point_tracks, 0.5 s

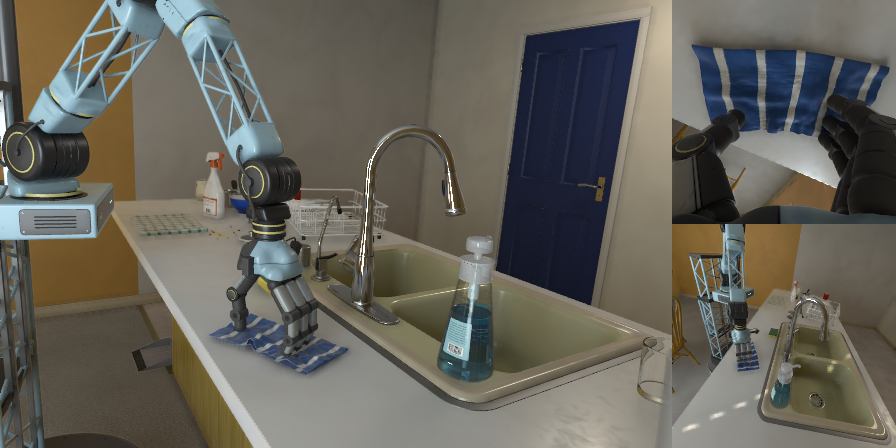R -127 195 899, -5 98 20, 87 14 -48, 107, tips 0 -66 176, 30 65 178, 0 65 178, -30 65 178. Camera 1332, 5 -98 -21
0: (267.5, 266.2, 0.874)
1: (239.9, 320.2, 0.929)
2: (294.8, 337.1, 0.868)
3: (0.000, -0.066, 0.176)
4: (0.030, 0.065, 0.178)
5: (0.000, 0.065, 0.178)
6: (-0.030, 0.065, 0.178)

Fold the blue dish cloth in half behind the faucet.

0: (267.1, 272.0, 0.876)
1: (239.4, 325.6, 0.932)
2: (294.6, 342.8, 0.870)
3: (0.000, -0.067, 0.175)
